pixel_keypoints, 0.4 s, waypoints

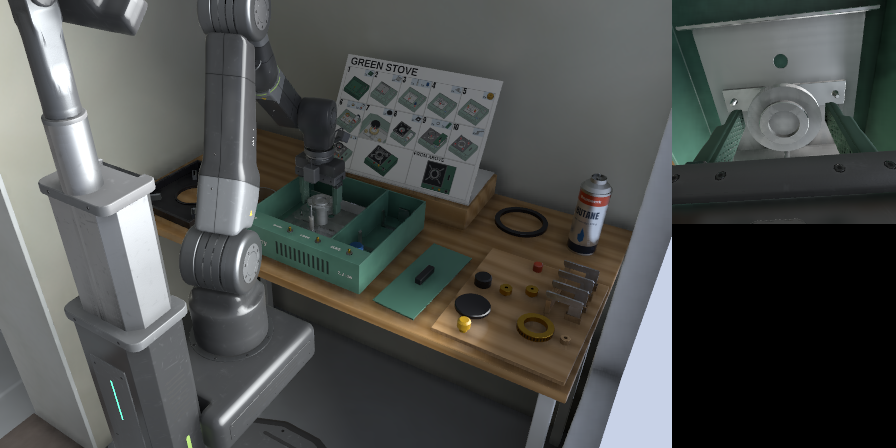R -36 -50 1454, 0 84 54, 83 30 -47, 80. Base. Camera 829, -1 -84 -55

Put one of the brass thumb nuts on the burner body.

R485385486469445487503462486
